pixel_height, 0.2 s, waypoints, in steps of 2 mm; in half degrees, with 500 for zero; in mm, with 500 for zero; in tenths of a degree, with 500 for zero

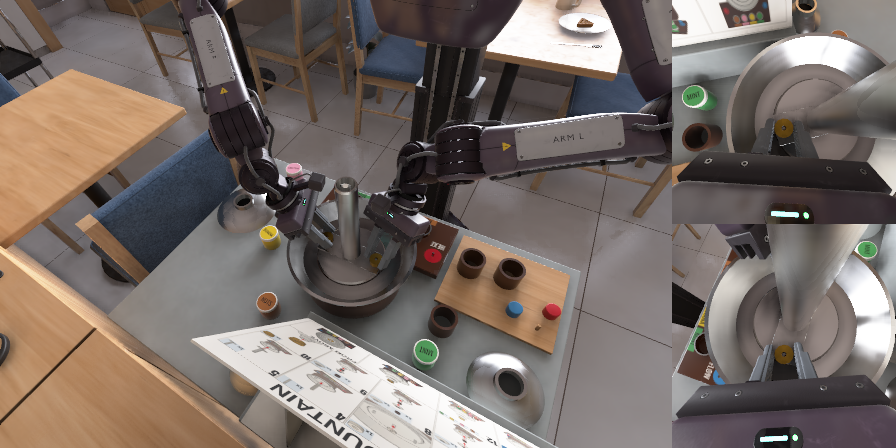R -66 584 428, 50 86 -8, -15 0 -99, 28. L 34 586 370, -38 87 -33, -66 0 75, 28. Base. Camera 1455, -6 79 62, 100 8 0

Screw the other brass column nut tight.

R327234435500519500485 L376256435500519500487 B500500500
